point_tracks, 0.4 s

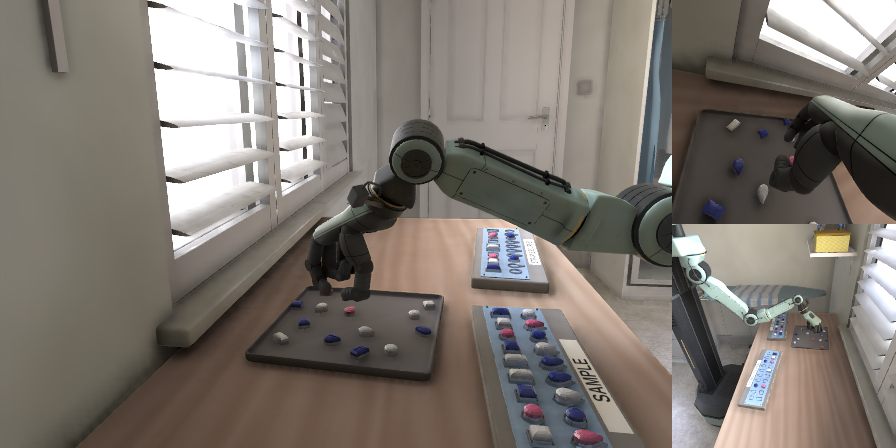R 2 115 772, -4 99 15, -67 -14 73, 14, tips 22 33 129, 23 79 131, 8 53 89, -13 49 80. Base. Camera 333, -3 -97 -22
0: (339.6, 220.4, 0.753)
1: (344.0, 299.3, 0.759)
2: (329.1, 293.8, 0.784)
3: (0.022, 0.033, 0.129)
4: (0.023, 0.079, 0.131)
5: (0.008, 0.053, 0.089)
6: (-0.013, 0.049, 0.080)
base: (0.000, 0.000, 0.000)

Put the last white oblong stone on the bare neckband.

0: (298.4, 238.9, 0.718)
1: (299.4, 321.9, 0.722)
2: (287.4, 314.7, 0.749)
3: (0.022, 0.032, 0.129)
5: (0.008, 0.053, 0.090)
